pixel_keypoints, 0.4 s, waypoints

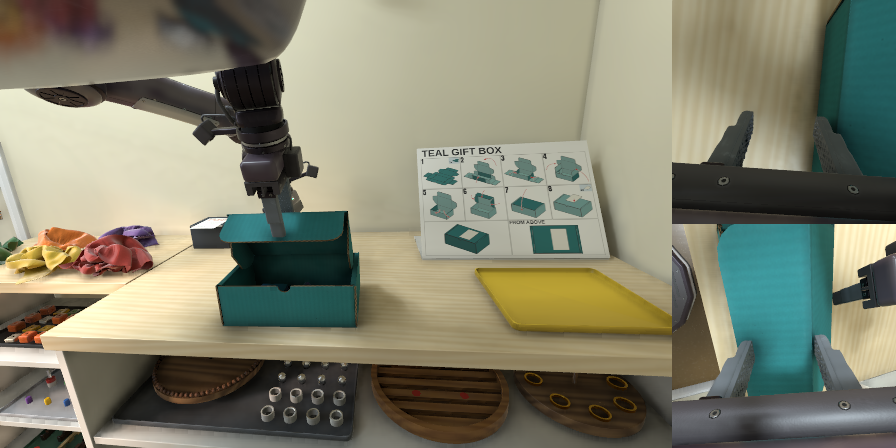R -87 -11 513, 9 81 57, 7 -58 81, 56. L -72 50 703, 39 90 21, -10 27 -96, 55. Base. Camera 304, -5 -96 -26

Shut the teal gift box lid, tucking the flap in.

R432426512443545515452505506 L445462491464546491471528492
